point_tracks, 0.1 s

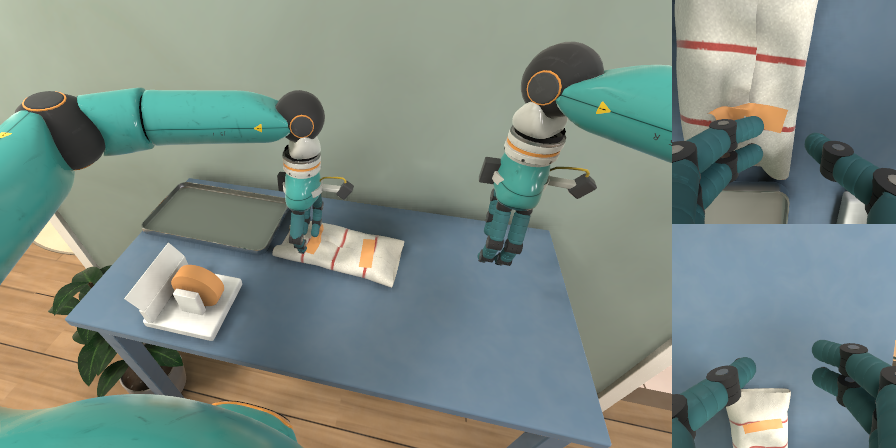R 231 25 525, -1 74 67, -26 65 -71, 41, tips 0 -30 145, 12 29 146, -12 29 147. L -57 24 661, -2 76 65, -22 63 -75, 30, tips 0 24 145, 12 -23 147, -12 -23 147. Base. Camera 539, 0 -72 -69
0: (520.0, 171.9, 0.444)
1: (490.0, 226.1, 0.547)
2: (492.2, 254.3, 0.503)
3: (0.000, -0.030, 0.145)
4: (0.012, 0.029, 0.146)
5: (-0.012, 0.029, 0.147)
10: (302.0, 182.2, 0.584)
11: (300.8, 245.1, 0.643)
12: (308.4, 227.5, 0.680)
13: (0.000, 0.024, 0.145)
14: (0.012, -0.023, 0.147)
15: (-0.012, -0.023, 0.147)
base: (0.000, 0.000, 0.000)

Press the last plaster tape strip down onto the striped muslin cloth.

0: (519.9, 171.9, 0.444)
1: (489.9, 226.0, 0.547)
2: (492.1, 254.3, 0.503)
4: (0.012, 0.029, 0.147)
10: (305.0, 182.2, 0.597)
11: (303.5, 243.8, 0.656)
12: (310.9, 226.4, 0.694)
14: (0.012, -0.024, 0.147)
